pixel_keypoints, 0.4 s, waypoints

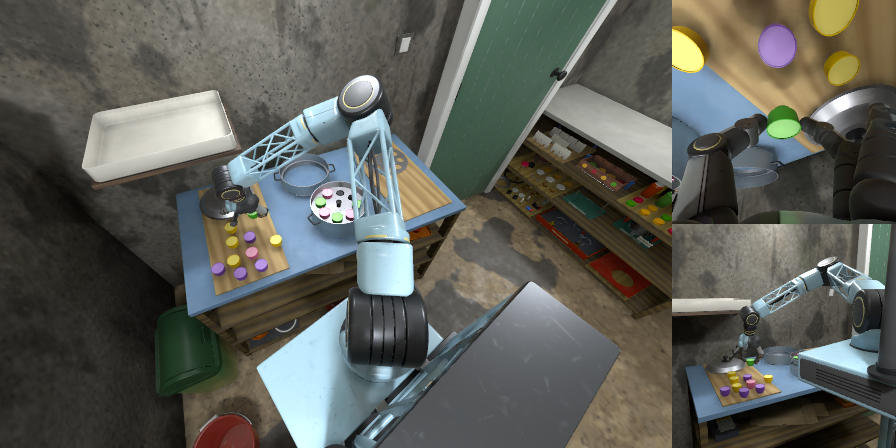R -344 -48 1068, -4 28 96, -97 -24 3, 42, tips 0 -34 176, 30 113 167, 0 31 178, -30 115 165. Camera 926, 0 -61 -80

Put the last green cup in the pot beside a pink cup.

R434449485445470486433465486t500502500i500499501m500497499r500496503
